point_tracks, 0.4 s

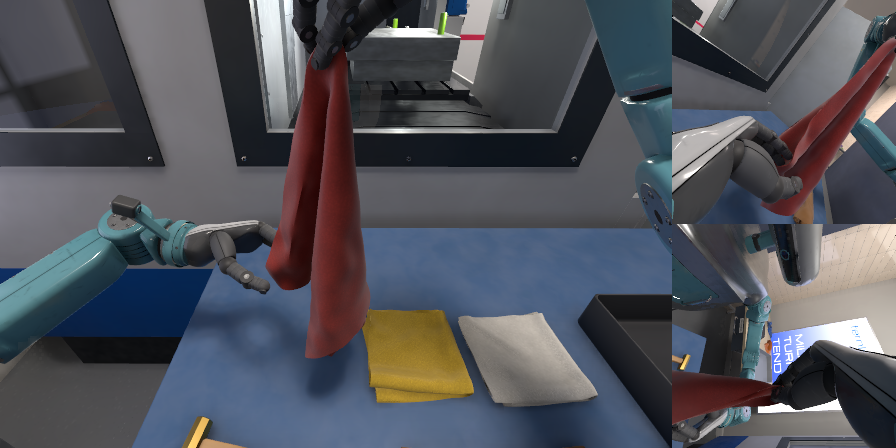R -8 -138 244, -56 49 66, -65 22 -72, 0, tips 16 43 125, 22 51 126, 4 49 124. L -76 65 397, 68 53 -50, -72 40 -56, 27, tips 15 -26 124, 21 -67 125, 4 -68 125. Base. Head 0 36. Camera 468, 0 -81 -58
0: (449.1, -151.6, 0.164)
1: (333.3, 48.6, 0.251)
2: (315.9, 43.9, 0.237)
3: (0.016, 0.043, 0.125)
4: (0.022, 0.051, 0.126)
5: (0.004, 0.049, 0.124)
10: (226.3, 223.7, 0.457)
11: (258.9, 283.5, 0.383)
12: (289.6, 265.3, 0.410)
13: (0.015, -0.026, 0.124)
14: (0.021, -0.067, 0.125)
15: (0.004, -0.068, 0.125)
base: (0.000, 0.000, 0.000)
head: (-0.001, 0.621)

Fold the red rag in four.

0: (449.2, -151.8, 0.164)
1: (333.3, 48.6, 0.251)
2: (315.9, 43.8, 0.237)
3: (0.018, 0.073, 0.109)
4: (0.019, 0.030, 0.116)
5: (0.005, 0.041, 0.120)
10: (226.3, 223.5, 0.457)
11: (263.4, 280.6, 0.387)
12: (285.4, 267.5, 0.406)
13: (0.015, -0.032, 0.124)
14: (0.021, -0.060, 0.125)
15: (0.004, -0.059, 0.125)
